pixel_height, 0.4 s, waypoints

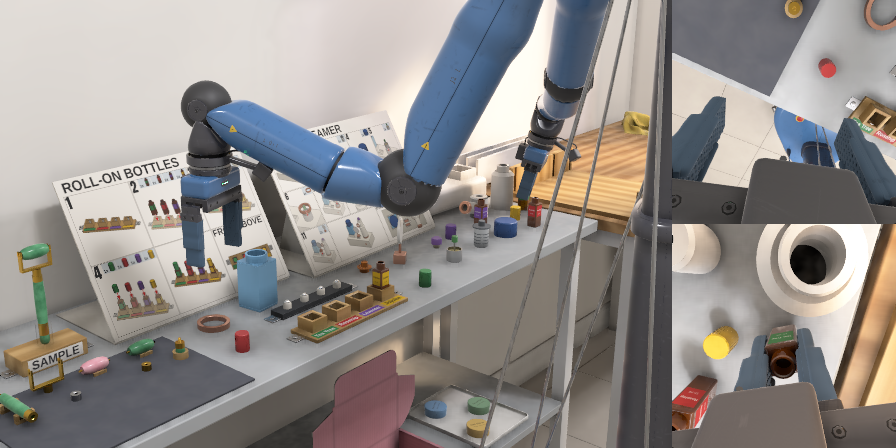R 455 629 2166, -23 97 9, 36 0 93, 23. L -196 474 1346, 0 100 0, 45 0 90, 94. Base. Camera 681, 0 31 95, 100 1 0

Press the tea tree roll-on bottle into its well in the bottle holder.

R510168140497507498477 L214247207 B500500500
